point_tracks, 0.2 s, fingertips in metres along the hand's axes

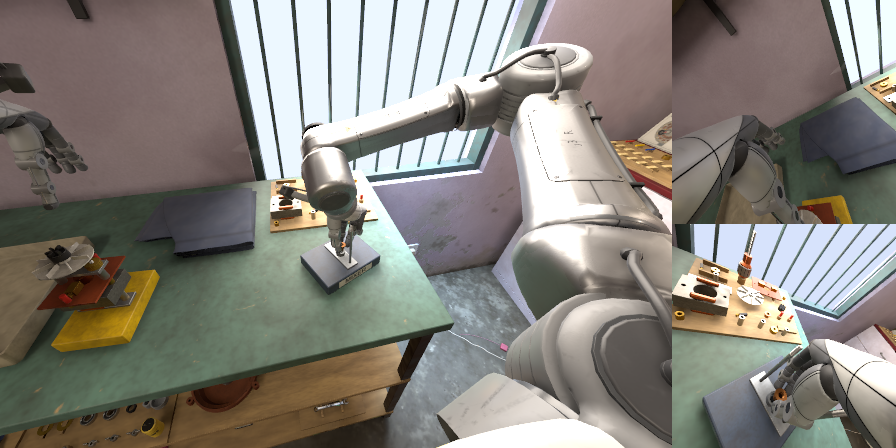R 13 46 598, -5 82 56, 45 -49 75, 14, tips 16 36 134, 26 66 135, 7 65 136, -11 46 60. L -445 -71 419, 0 76 65, 46 58 -67, 104, tips 9 10 133, 25 -112 135, 6 -113 135, -11 -113 131. Base. Head -27 41. Camera 496, 0 -76 -65
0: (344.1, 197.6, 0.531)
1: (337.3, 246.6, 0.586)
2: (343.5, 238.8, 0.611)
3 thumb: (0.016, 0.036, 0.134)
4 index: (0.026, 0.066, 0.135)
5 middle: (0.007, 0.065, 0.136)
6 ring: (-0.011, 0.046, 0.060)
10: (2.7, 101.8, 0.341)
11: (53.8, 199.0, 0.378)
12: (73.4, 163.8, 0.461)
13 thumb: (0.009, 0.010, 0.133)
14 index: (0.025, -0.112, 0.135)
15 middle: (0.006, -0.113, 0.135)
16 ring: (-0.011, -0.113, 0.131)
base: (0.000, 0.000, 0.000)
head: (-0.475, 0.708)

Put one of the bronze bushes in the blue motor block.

0: (343.7, 198.8, 0.533)
1: (338.2, 245.9, 0.593)
2: (341.9, 241.2, 0.608)
3 thumb: (0.016, 0.043, 0.132)
4 index: (0.025, 0.061, 0.133)
5 middle: (0.006, 0.062, 0.134)
10: (2.4, 102.0, 0.341)
11: (53.4, 199.2, 0.378)
12: (73.0, 164.0, 0.461)
